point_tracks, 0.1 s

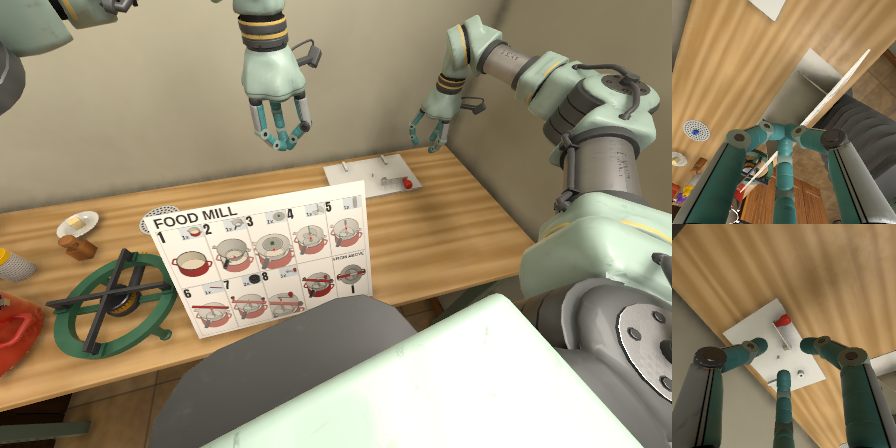R 264 -239 690, -1 56 83, -72 57 -39, 43, tips 0 -30 146, 26 15 147, -26 14 147. L -94 -150 438, -1 62 79, 98 15 -11, 0, tips 0 7 144, 5 -3 144, -6 -2 144. Base. Head -24 52. Camera 599, 0 -61 -79
0: (442.1, 99.6, 0.590)
1: (432.2, 135.8, 0.702)
2: (419.7, 145.3, 0.677)
3: (0.000, -0.030, 0.146)
4: (0.026, 0.015, 0.147)
5: (-0.026, 0.014, 0.147)
10: (270.3, 67.8, 0.343)
11: (289.1, 142.1, 0.437)
12: (278.7, 140.9, 0.439)
13: (0.000, 0.007, 0.144)
14: (0.005, -0.003, 0.144)
15: (-0.006, -0.002, 0.144)
base: (0.000, 0.000, 0.000)
head: (-0.419, 0.906)

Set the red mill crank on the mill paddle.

0: (443.0, 100.4, 0.595)
1: (432.9, 136.4, 0.707)
2: (420.5, 145.7, 0.682)
10: (274.6, 67.7, 0.347)
11: (292.1, 141.5, 0.440)
12: (281.7, 140.3, 0.442)
13: (0.000, 0.009, 0.145)
14: (0.006, -0.003, 0.145)
15: (-0.007, -0.003, 0.145)
base: (0.000, -0.001, -0.001)
